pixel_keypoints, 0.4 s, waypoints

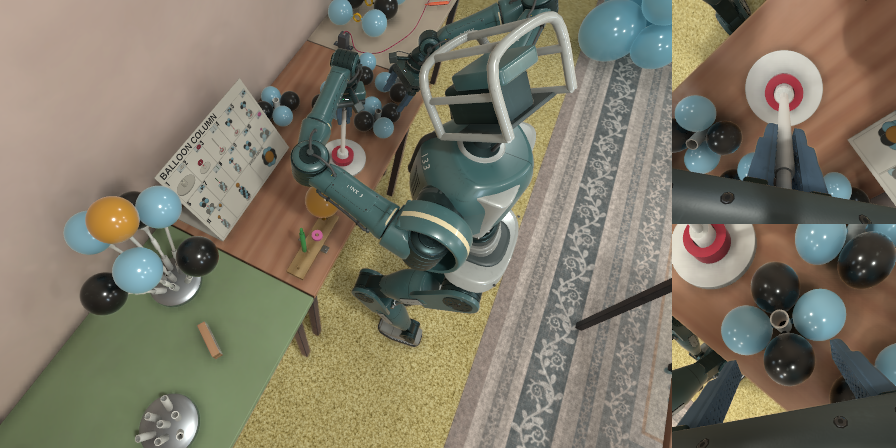R 193 -423 1383, -41 56 72, -37 -82 43, 90. L 23 -311 1226, 0 46 89, -98 17 -9, 14. Base. Camera 1144, 0 -46 -89

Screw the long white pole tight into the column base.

R576266500 L507298498500345497513339500 B500500500
